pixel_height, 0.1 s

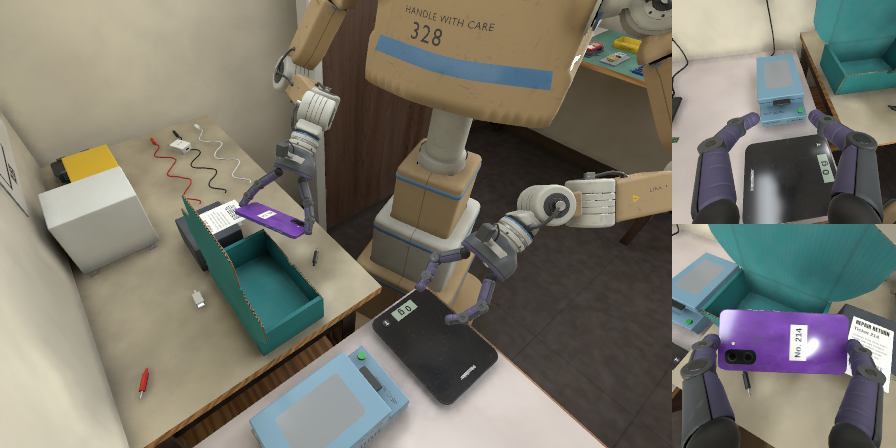R -127 538 552, -37 64 -67, -88 -1 48, 126, tips 0 -81 142, 0 80 143. L 171 536 347, -73 53 -43, -51 0 86, 57, tips 0 37 146, 0 -37 147. Base. Camera 674, 0 71 70, 100 0 0

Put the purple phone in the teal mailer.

R271222132501503499500t500537508i500441507 L437299137500500500501t500501500i500500500 B500500500
